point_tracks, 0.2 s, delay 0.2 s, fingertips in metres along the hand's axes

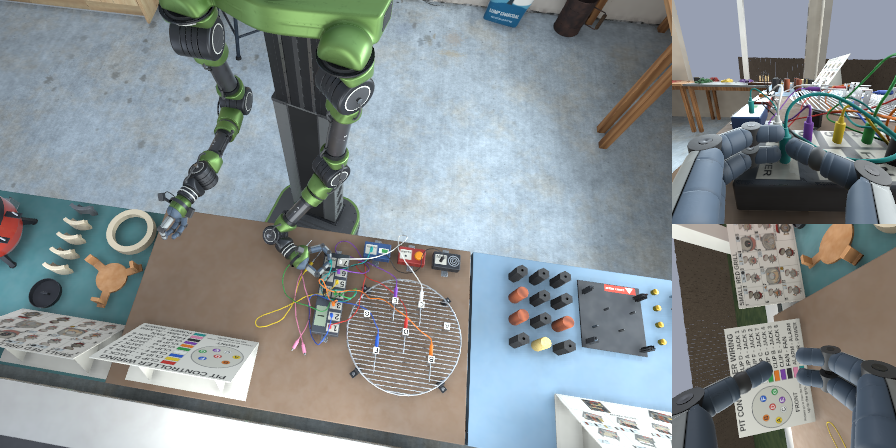R -546 46 1382, -46 86 24, 17 -19 97, 22, tips 0 -20 129, 12 20 131, -12 19 131. L -16 137 1562, 99 14 -5, -15 93 -33, 2, tips 0 10 126, 12 -8 130, -12 -9 130. Base. Camera 2389, 0 -41 -91
0: (179.7, 205.1, 1.353)
1: (162.4, 238.7, 1.362)
2: (169.5, 235.9, 1.402)
3 thumb: (0.000, -0.020, 0.129)
4 index: (0.012, 0.020, 0.131)
5 middle: (-0.012, 0.019, 0.131)
10: (298.3, 255.8, 1.569)
11: (330.2, 263.5, 1.559)
12: (331.1, 257.8, 1.566)
13 thumb: (0.000, 0.010, 0.126)
14 index: (0.012, -0.008, 0.130)
15 middle: (-0.012, -0.009, 0.130)
base: (0.000, 0.000, 0.000)

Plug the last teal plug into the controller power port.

0: (179.7, 205.0, 1.353)
1: (162.4, 238.7, 1.362)
2: (169.5, 235.8, 1.402)
4 index: (0.012, 0.021, 0.131)
10: (299.0, 256.2, 1.577)
11: (330.7, 263.6, 1.567)
12: (331.6, 258.4, 1.574)
13 thumb: (0.000, 0.001, 0.121)
14 index: (0.012, 0.001, 0.124)
15 middle: (-0.012, 0.000, 0.125)
